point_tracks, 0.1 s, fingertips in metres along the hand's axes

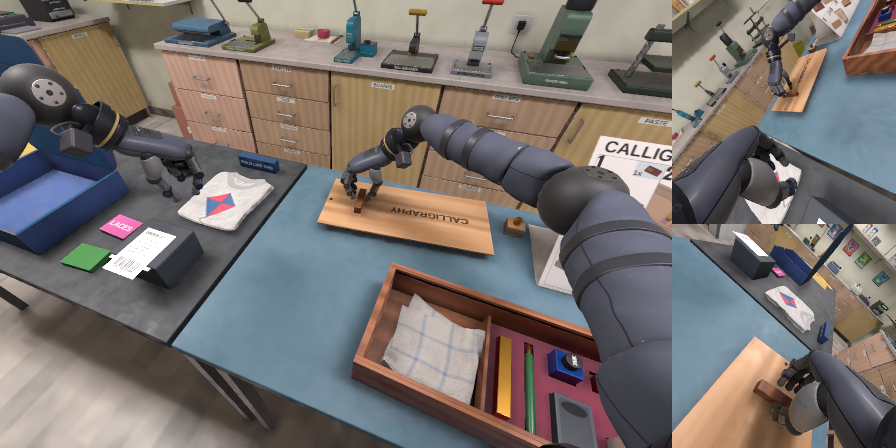R 65 -74 735, 0 71 71, -97 -18 18, 25, tips 16 28 123, 21 67 125, 4 69 125, -12 70 121, -27 72 109. L -281 -59 541, 0 71 71, -82 40 -40, 9, tips 15 -30 124, 15 -63 125, 6 -44 74, -10 -41 66, -22 -39 59. Base. Head -11 45. Camera 525, 0 -71 -71
0: (363.8, 152.2, 0.650)
1: (369.1, 195.1, 0.731)
2: (351.8, 192.3, 0.739)
3 thumb: (0.016, 0.028, 0.123)
4 index: (0.021, 0.067, 0.125)
5 middle: (0.004, 0.069, 0.125)
6 ring: (-0.012, 0.070, 0.121)
7 little: (-0.027, 0.072, 0.109)
10: (156.6, 131.6, 0.456)
11: (176.7, 194.0, 0.535)
12: (192.4, 188.5, 0.547)
13 thumb: (0.015, -0.030, 0.124)
14 index: (0.015, -0.063, 0.125)
15 middle: (0.006, -0.044, 0.074)
16 ring: (-0.010, -0.041, 0.066)
17 little: (-0.022, -0.039, 0.059)
base: (0.000, 0.000, 0.000)
head: (-0.192, 0.787)

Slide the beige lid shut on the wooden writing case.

0: (363.3, 158.4, 0.661)
1: (369.5, 200.1, 0.742)
2: (350.6, 197.0, 0.751)
3 thumb: (0.015, 0.025, 0.124)
4 index: (0.021, 0.069, 0.125)
6 ring: (-0.012, 0.071, 0.121)
10: (156.8, 131.6, 0.456)
11: (176.7, 194.0, 0.535)
12: (192.6, 188.5, 0.547)
13 thumb: (0.015, -0.029, 0.124)
16 ring: (-0.010, -0.040, 0.065)
17 little: (-0.021, -0.039, 0.059)
head: (-0.190, 0.788)
